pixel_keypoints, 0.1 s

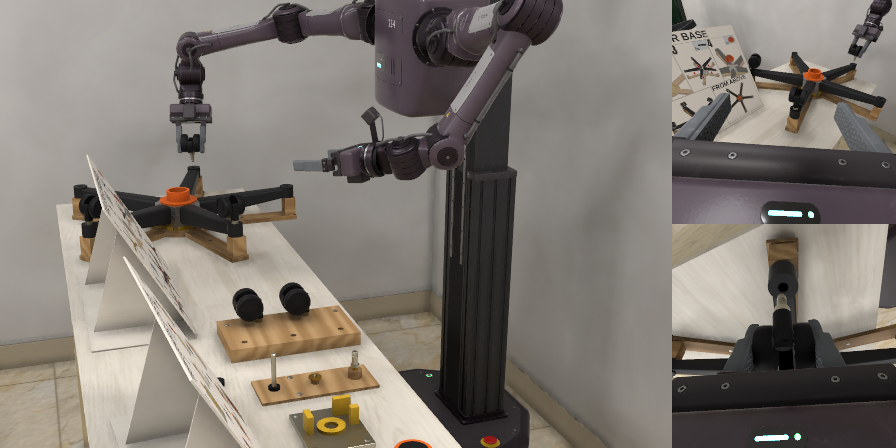R -398 -207 2547, 1 100 -5, 100 -1 2, 50. L -38 -129 1866, -82 -3 57, 56 -24 80, 110. Base. Camera 735, 0 -95 -31

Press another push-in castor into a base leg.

R356325501346389502366389501 L531402500499394500462412500 B500500500
